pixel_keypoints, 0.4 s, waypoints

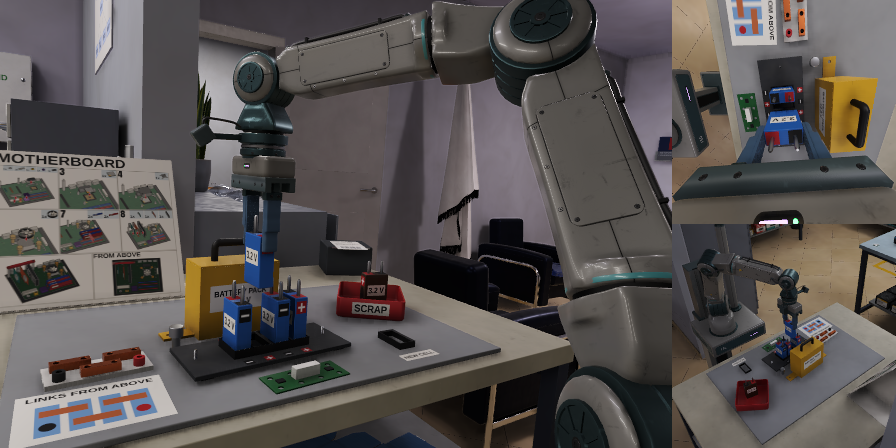R -111 24 667, -5 99 12, -59 -13 80, 50. Base. Camera 289, 6 -99 -12

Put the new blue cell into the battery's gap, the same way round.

R425451509432579513413566505 B500500500
